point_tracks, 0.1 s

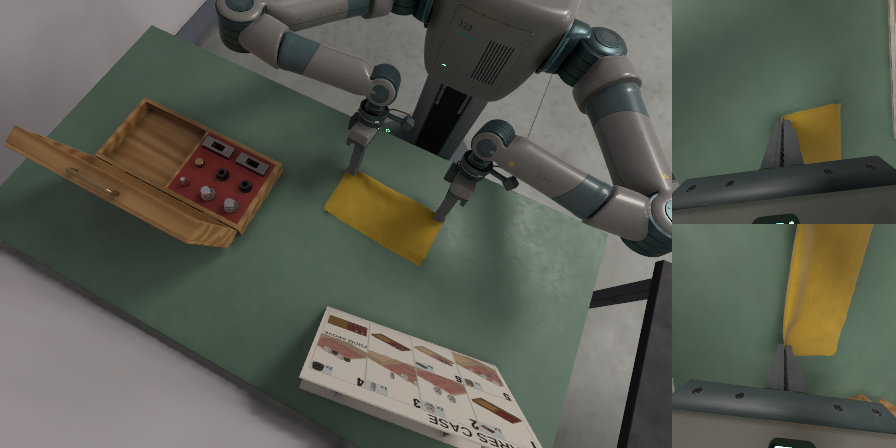R 47 -150 987, -21 59 78, -46 65 -61, 2. L 274 -22 952, -20 59 78, -46 65 -61, 2. Base. Camera 900, 4 -33 -94
0: (364.4, 133.8, 0.893)
1: (354.1, 165.8, 0.994)
2: (350.6, 170.3, 0.980)
10: (460.3, 184.2, 0.858)
11: (437.4, 217.4, 0.946)
12: (439.8, 212.0, 0.959)
base: (0.000, 0.000, 0.000)

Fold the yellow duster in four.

0: (364.5, 134.3, 0.897)
1: (354.3, 166.0, 0.998)
2: (350.8, 170.5, 0.984)
10: (460.3, 184.2, 0.862)
11: (437.4, 217.4, 0.949)
12: (439.8, 212.0, 0.962)
